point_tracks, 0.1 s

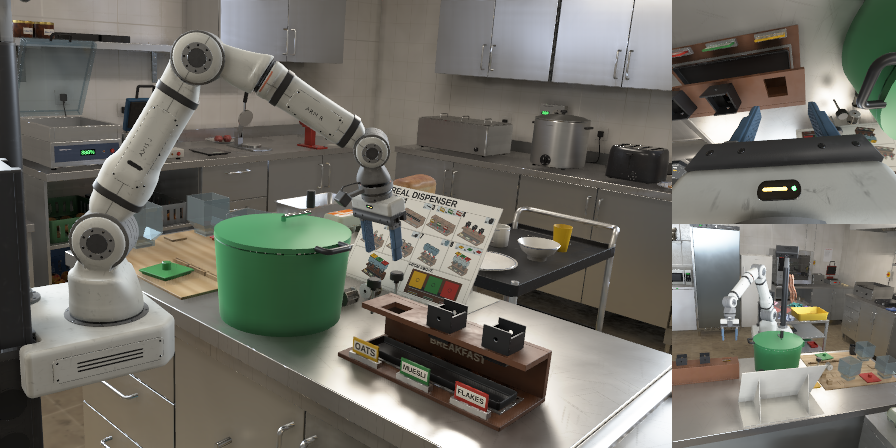R 99 55 1438, 13 92 37, -67 -20 72, 68. Base. Camera 641, 5 -97 -25
0: (376.1, 195.8, 1.393)
1: (397.5, 253.8, 1.406)
2: (367.5, 244.4, 1.469)
base: (0.000, 0.000, 0.000)

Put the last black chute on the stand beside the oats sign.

0: (349.3, 180.9, 1.429)
1: (370.2, 237.7, 1.441)
2: (342.8, 229.1, 1.506)
